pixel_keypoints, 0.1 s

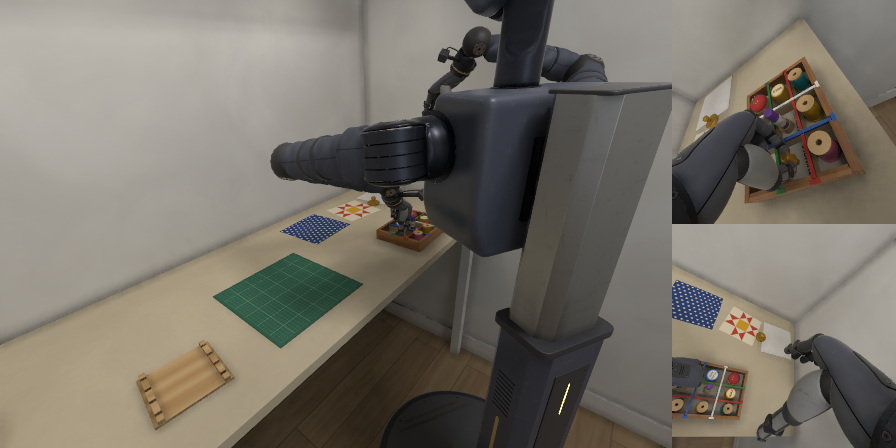R 323 -337 1012, 7 90 42, -49 -34 80, 96, tips 15 -12 123, 21 106 124, 4 106 125, -13 107 122, -28 104 102. L 232 22 1105, 6 91 41, -52 38 -77, 3, tips 15 -35 124, 15 -61 125, 7 -45 63, -10 -43 56, -22 -42 51. Base. Camera 542, -6 -91 -42

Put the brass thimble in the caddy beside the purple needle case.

R603277500t500500500 L567459499565509503566507496t500496499i500504499m500500500r500500500l501501500 B500500500
